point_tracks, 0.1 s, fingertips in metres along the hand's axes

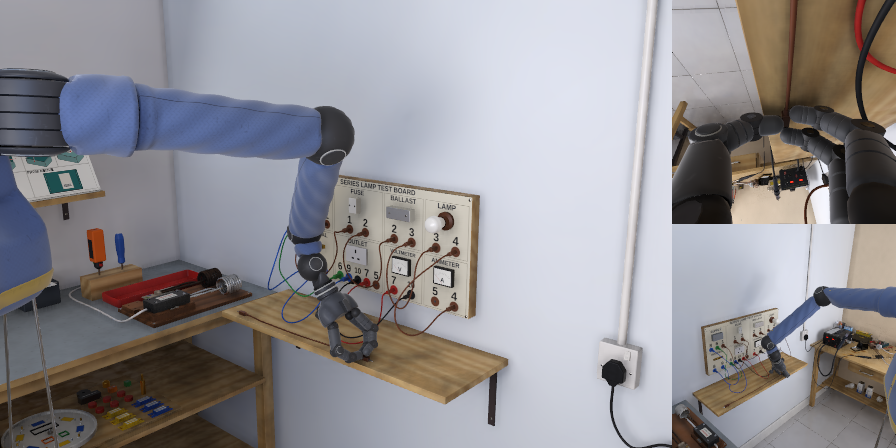R 69 336 1768, 49 87 -5, 70 -36 61, 1, tips 0 -12 159, 15 16 159, -15 6 160. Base. Camera 1577, -1 -97 -24
0: (339.1, 314.2, 1.774)
1: (359.6, 357.6, 1.761)
2: (365.1, 353.7, 1.774)
3 thumb: (0.000, -0.012, 0.159)
4 index: (0.015, 0.016, 0.159)
5 middle: (-0.015, 0.006, 0.160)
base: (0.000, 0.000, 0.000)

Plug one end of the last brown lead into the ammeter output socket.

0: (338.7, 315.2, 1.774)
1: (359.3, 358.6, 1.761)
2: (364.7, 354.8, 1.773)
3 thumb: (0.000, -0.010, 0.158)
4 index: (0.015, 0.014, 0.159)
5 middle: (-0.015, 0.005, 0.159)
